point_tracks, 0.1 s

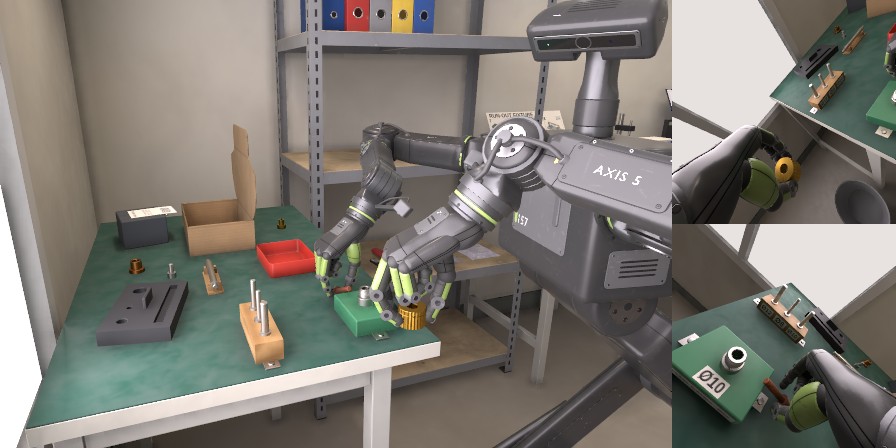R 5 125 921, 1 96 29, -88 14 -45, 11, tips 15 29 125, 15 66 125, 6 44 74, -10 40 66, -21 39 60. L 94 107 580, 0 95 30, 100 0 0, 25, tips 15 -27 124, 23 -68 125, 6 -66 125, -11 -43 56, -22 -42 51. Base. Camera 417, 0 -96 -29
0: (337.3, 228.5, 0.887)
1: (344.7, 285.9, 0.928)
2: (330.7, 289.1, 0.914)
3: (0.015, 0.029, 0.125)
4: (0.015, 0.066, 0.125)
5: (0.006, 0.044, 0.074)
6: (-0.010, 0.040, 0.066)
7: (-0.021, 0.039, 0.060)
10: (417.0, 216.7, 0.544)
11: (430.6, 310.8, 0.580)
12: (393.6, 310.9, 0.580)
13: (0.015, -0.027, 0.124)
14: (0.023, -0.068, 0.125)
15: (0.006, -0.066, 0.125)
16: (-0.011, -0.043, 0.056)
17: (-0.022, -0.042, 0.051)
base: (0.000, 0.000, 0.000)

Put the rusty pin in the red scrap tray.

0: (337.3, 228.3, 0.887)
1: (343.2, 286.1, 0.927)
2: (332.1, 288.7, 0.916)
3: (0.015, 0.033, 0.124)
4: (0.015, 0.062, 0.125)
10: (417.1, 216.4, 0.544)
11: (424.5, 310.5, 0.580)
12: (399.7, 310.5, 0.580)
13: (0.019, -0.056, 0.113)
14: (0.021, -0.052, 0.120)
15: (0.006, -0.053, 0.120)
16: (-0.010, -0.043, 0.056)
17: (-0.021, -0.042, 0.051)
